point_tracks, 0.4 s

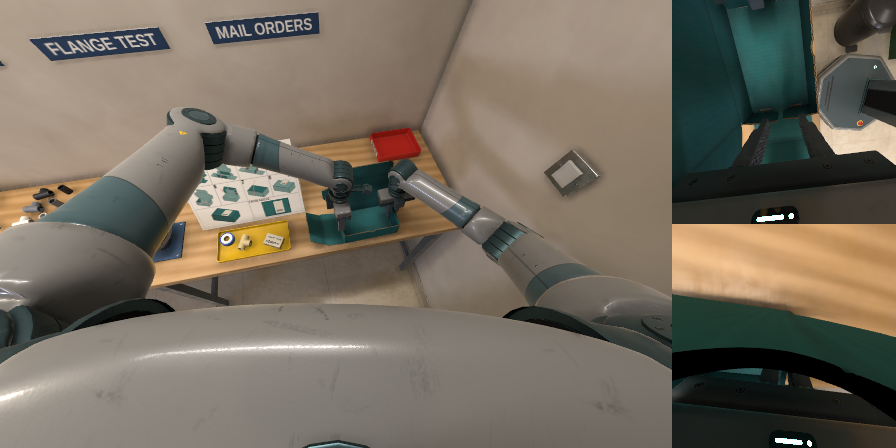R 225 -42 922, 8 44 90, 98 -21 2, 12. L 14 -12 850, 1 46 89, 19 87 -45, 54. Base. Head 1 63. Camera 832, 0 -46 -89
0: (394.3, 197.1, 0.815)
1: (385.8, 213.8, 0.922)
2: (393.4, 212.1, 0.923)
10: (338.8, 202.7, 0.743)
11: (340.6, 228.3, 0.833)
12: (336.7, 211.5, 0.867)
base: (0.000, 0.000, 0.000)
head: (0.019, 1.095)

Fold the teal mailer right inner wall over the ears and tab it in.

0: (393.4, 197.5, 0.816)
1: (386.2, 213.8, 0.923)
2: (392.2, 212.5, 0.923)
10: (338.8, 203.9, 0.749)
11: (340.5, 229.2, 0.839)
12: (336.6, 212.4, 0.872)
